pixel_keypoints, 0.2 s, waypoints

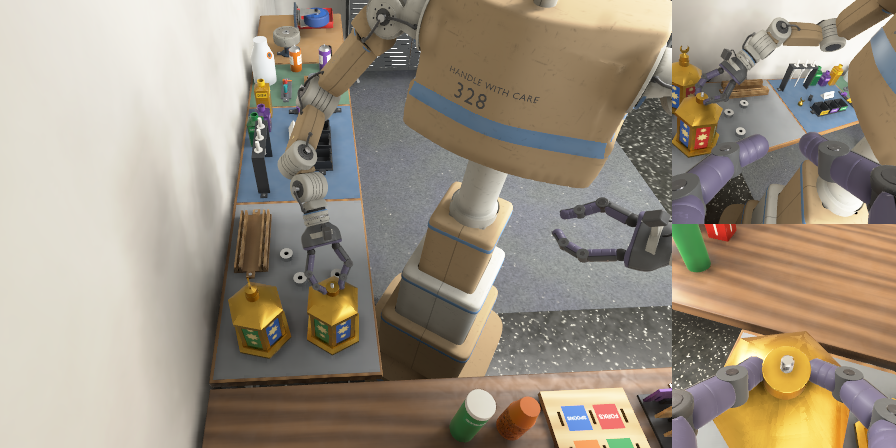R -8 144 1018, 23 97 2, -95 23 -20, 24, tips 0 -19 145, 0 22 146. L 381 2 728, -73 -22 65, 45 -87 21, 20, tips 0 18 146, 0 -18 146. Base. Camera 1074, 0 -64 -77

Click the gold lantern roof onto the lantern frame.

R484518503502590502489594505t500529485i500456474 L813526500731486499724513501t500501500i500499500 B500500500
